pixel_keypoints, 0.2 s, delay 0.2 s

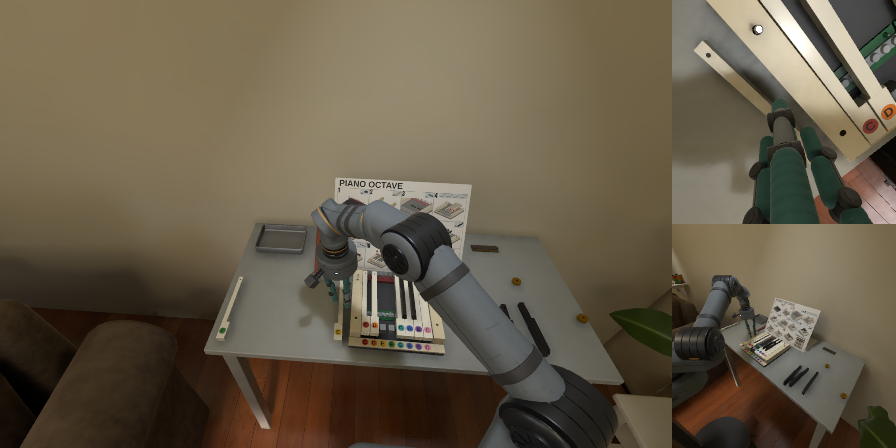R 19 209 871, 10 75 66, 99 -4 -10, 31. Base. Camera 799, 0 -75 -67

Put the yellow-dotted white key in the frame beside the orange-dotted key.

R502571508
